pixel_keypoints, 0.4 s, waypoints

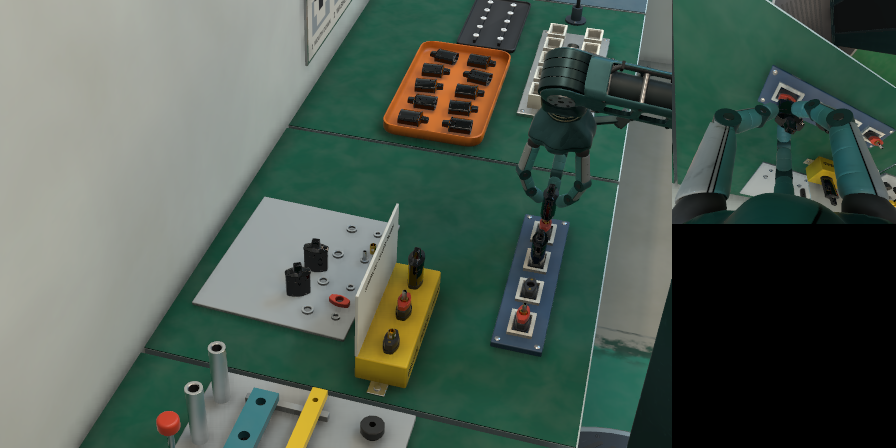R 323 -48 1513, -1 79 61, -35 57 -75, 20, tips 0 -16 152, 17 10 153, -16 9 153. Base. Camera 979, 0 -79 -62

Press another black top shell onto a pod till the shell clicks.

R723358504714452500710465508t500503499i488497495m511497495 B500500500
